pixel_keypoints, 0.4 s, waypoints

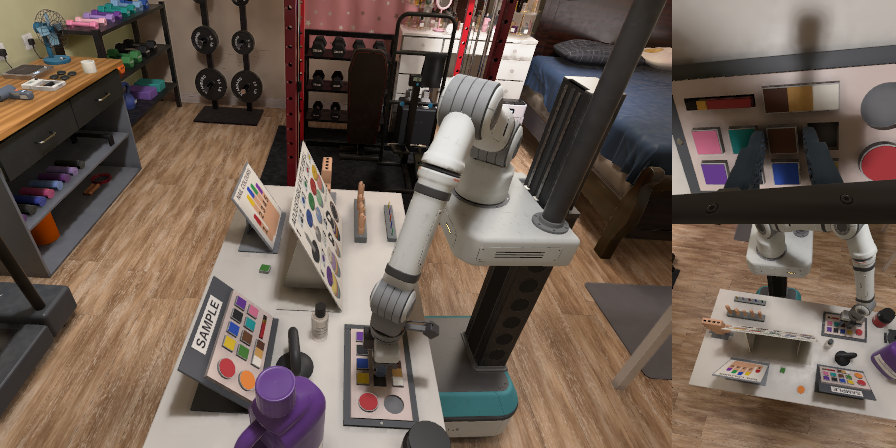R 98 306 915, -3 74 67, -3 67 -74, 34. Camera 1607, 5 -80 -59

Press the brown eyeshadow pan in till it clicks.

R550652498543680501545718495
